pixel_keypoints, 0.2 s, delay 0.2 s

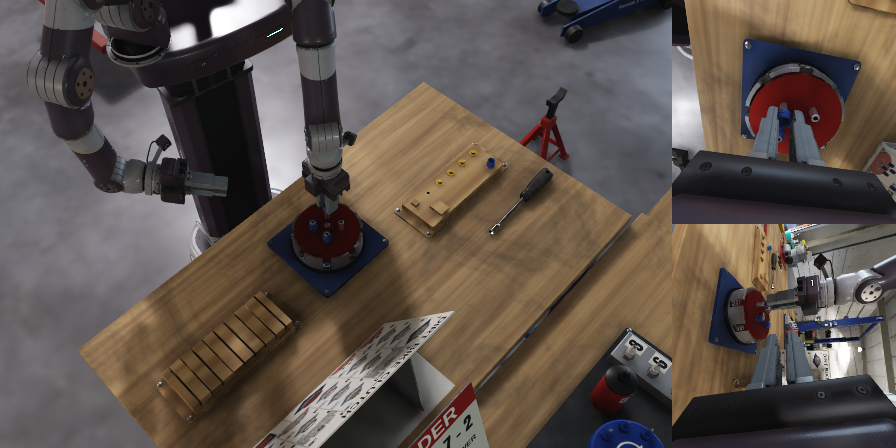R -238 -79 1440, 98 11 14, 17 -55 -82, 12. L -19 -44 1497, 2 57 82, 70 58 -41, 18. Base. Camera 2173, -2 -57 -82

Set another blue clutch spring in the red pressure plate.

R327433500 L489417501493473504486465499 B500500500
